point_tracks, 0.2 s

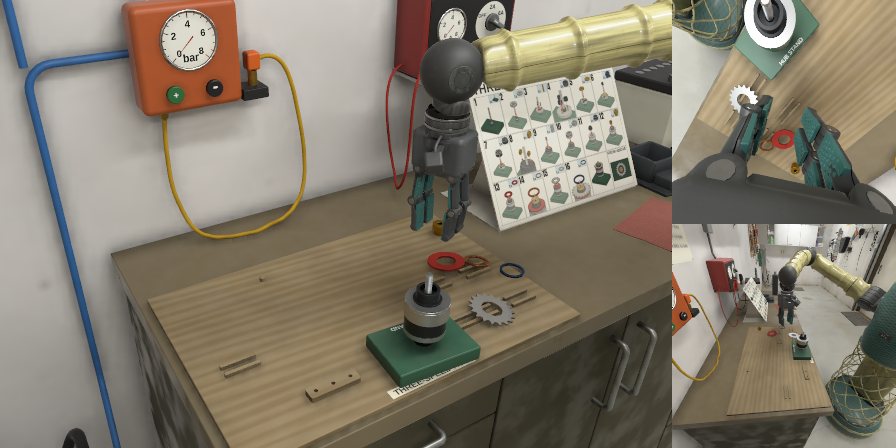R 156 -7 966, 0 87 50, -80 -30 52, 41. Camera 654, 1 -86 -51
0: (443.5, 146.0, 0.906)
1: (454.2, 224.3, 0.950)
2: (419.6, 212.6, 0.982)

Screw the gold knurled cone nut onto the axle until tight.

0: (444.1, 144.8, 0.949)
1: (455.6, 218.3, 0.997)
2: (420.0, 209.5, 1.022)
